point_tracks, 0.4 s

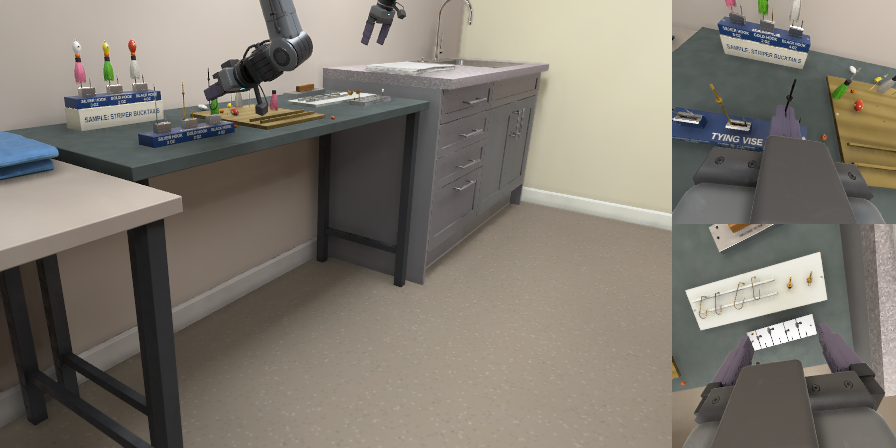R 138 -683 2001, -30 80 52, 61 -26 75, 94. L -315 -328 1351, -76 19 62, 56 -27 78, 1. Base. Camera 1099, 3 -94 -35
0: (383.3, 7.5, 1.939)
1: (363.4, 39.9, 1.958)
2: (380.3, 39.8, 2.044)
10: (241.3, 75.7, 1.277)
11: (213.2, 92.5, 1.359)
12: (207.1, 93.2, 1.343)
base: (0.000, 0.000, 0.000)

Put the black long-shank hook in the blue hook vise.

0: (383.3, 7.5, 1.938)
1: (363.4, 40.0, 1.958)
2: (380.3, 39.9, 2.044)
10: (241.2, 76.6, 1.278)
11: (212.9, 93.6, 1.360)
12: (207.0, 94.2, 1.344)
